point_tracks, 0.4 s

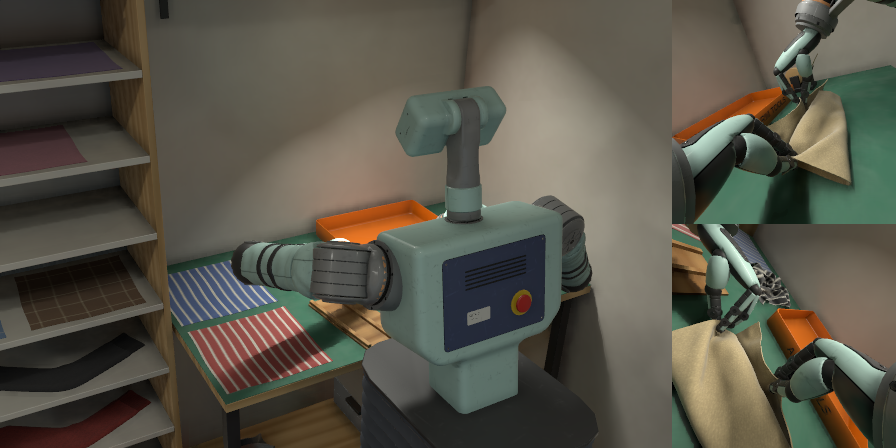R 225 97 1973, -4 89 45, -76 -32 56, 0, tips 14 33 105, 19 41 105, 4 37 104. L 135 152 1924, 50 76 41, -27 59 -76, 0, tips 12 -34 105, 18 -41 105, 4 -39 106. Base. Camera 1013, 2 -90 -44
0: (426.1, 219.0, 1.918)
1: (425.0, 261.6, 1.967)
2: (418.6, 259.0, 1.979)
3: (0.014, 0.033, 0.105)
4: (0.019, 0.041, 0.105)
5: (0.004, 0.037, 0.104)
10: (365.7, 247.6, 1.875)
11: (387.5, 285.7, 1.917)
12: (389.2, 280.6, 1.932)
13: (0.012, -0.034, 0.105)
14: (0.018, -0.041, 0.105)
15: (0.004, -0.039, 0.106)
base: (0.000, 0.000, 0.000)

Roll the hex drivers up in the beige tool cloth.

0: (433.6, 221.7, 1.902)
1: (427.1, 262.5, 1.960)
2: (421.0, 258.8, 1.970)
3: (0.016, 0.060, 0.091)
4: (0.015, 0.023, 0.095)
5: (0.004, 0.029, 0.100)
10: (365.6, 247.6, 1.875)
11: (387.4, 285.8, 1.917)
12: (389.1, 280.6, 1.932)
13: (0.016, -0.063, 0.090)
14: (0.015, -0.022, 0.095)
15: (0.004, -0.029, 0.100)
